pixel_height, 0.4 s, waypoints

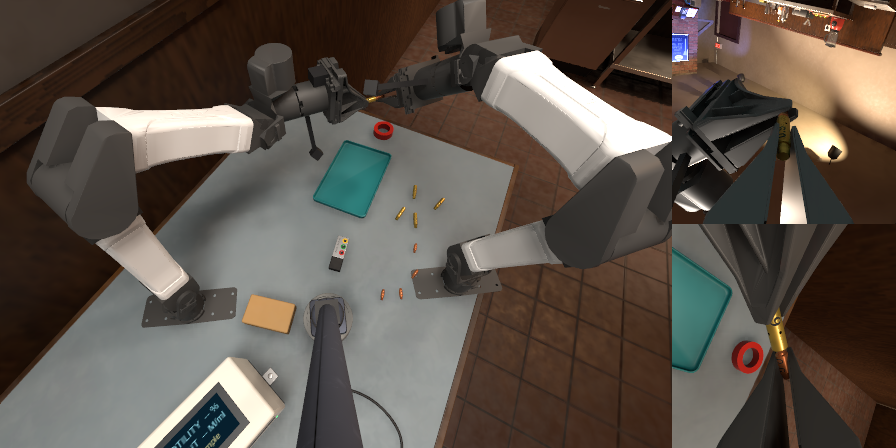R 94 394 514, -39 66 64, -26 -74 61, 7. L 55 396 497, 91 4 41, -41 0 91, 9. Camera 626, 0 88 47, 100 0 0

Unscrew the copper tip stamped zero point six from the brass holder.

R379097232525501512493 L361103231409499460491
